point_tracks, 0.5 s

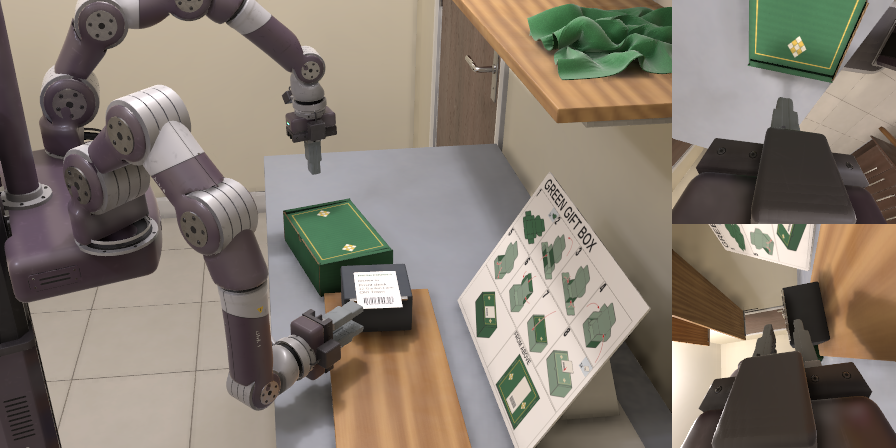R 28 158 1401, 68 -36 64, 2 88 48, 28. L -46 -121 1781, 5 87 49, -94 21 -28, 0. Base. Camera 1768, -2 -87 -49
0: (301.1, 350.8, 1.324)
1: (351.5, 305.6, 1.389)
2: (351.7, 329.5, 1.412)
10: (309.3, 112.8, 1.723)
11: (308.6, 166.7, 1.778)
12: (317.5, 164.9, 1.784)
base: (0.000, 0.000, 0.000)

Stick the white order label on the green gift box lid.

0: (313.6, 344.7, 1.341)
1: (362.4, 301.1, 1.408)
2: (362.4, 322.9, 1.429)
10: (309.0, 113.1, 1.724)
11: (308.3, 167.0, 1.779)
12: (317.2, 165.2, 1.785)
